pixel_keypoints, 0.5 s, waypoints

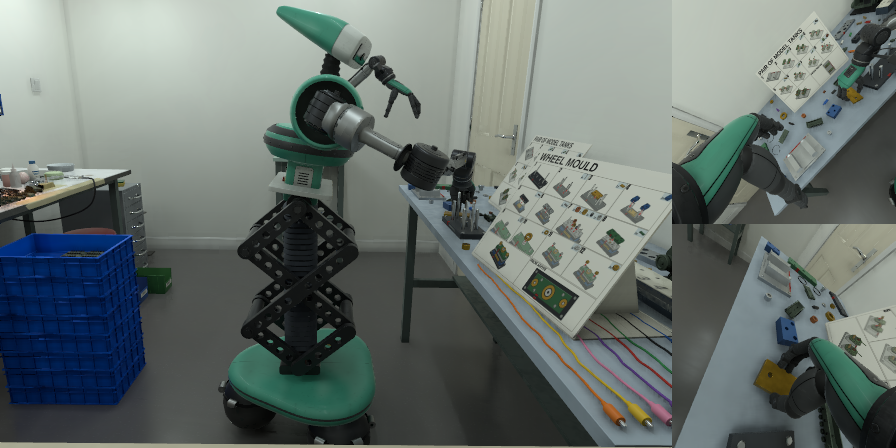R 408 -41 1516, -1 96 28, 33 -26 91, 38, tips 15 19 124, 24 72 125, 7 72 125, -10 40 60, -21 40 54. L 253 -422 1720, -1 97 26, -97 -8 24, 96, tips 15 12 123, 21 -106 124, 4 -106 125, -13 -107 122, -28 -104 102. Base. Camera 1164, 2 -97 -26

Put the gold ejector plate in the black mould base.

R623405480618459486620456476t503535489i498483496m499484495r500502496l500501498 L565288500
